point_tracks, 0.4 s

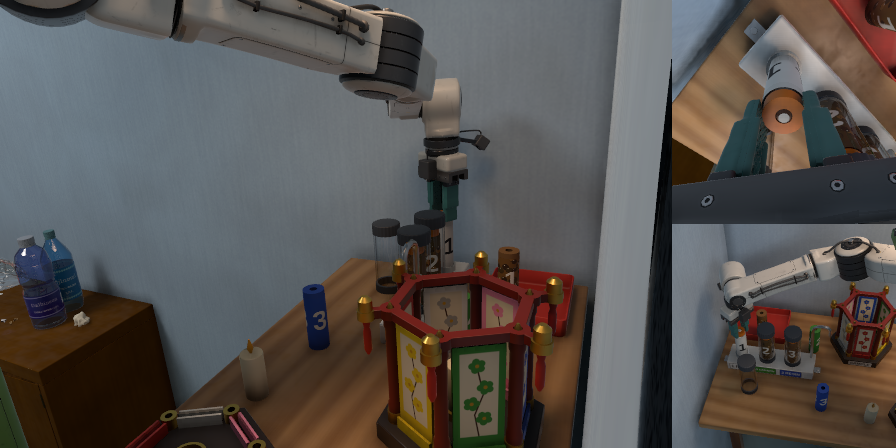R 217 -24 1023, 9 94 32, 46 25 -85, 32. Base. Camera 490, -9 -94 -32
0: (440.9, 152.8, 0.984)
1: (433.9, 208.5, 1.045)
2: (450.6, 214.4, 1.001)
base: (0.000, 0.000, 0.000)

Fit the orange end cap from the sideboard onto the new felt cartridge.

0: (441.0, 153.1, 0.984)
1: (431.5, 207.9, 1.052)
2: (453.3, 215.7, 0.993)
